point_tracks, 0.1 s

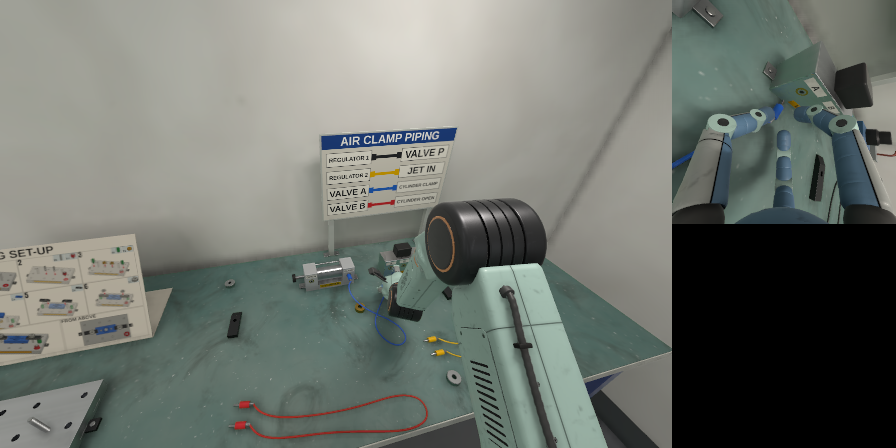R 196 191 863, 11 -1 99, 90 -43 -11, 27, tips 0 -21 146, 18 11 147, -19 11 147. Base. Head -13 33. Camera 1528, 0 -83 -55
0: (397.0, 288.4, 0.744)
1: (386.1, 281.9, 0.866)
2: (398.8, 276.3, 0.861)
3: (0.000, -0.021, 0.146)
4: (0.018, 0.011, 0.147)
5: (-0.019, 0.011, 0.147)
base: (0.000, 0.000, 0.000)
head: (-0.233, 0.584)

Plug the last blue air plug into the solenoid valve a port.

0: (399.6, 285.3, 0.761)
1: (386.5, 279.5, 0.882)
2: (398.6, 273.5, 0.879)
4: (0.019, 0.011, 0.147)
5: (-0.019, 0.010, 0.147)
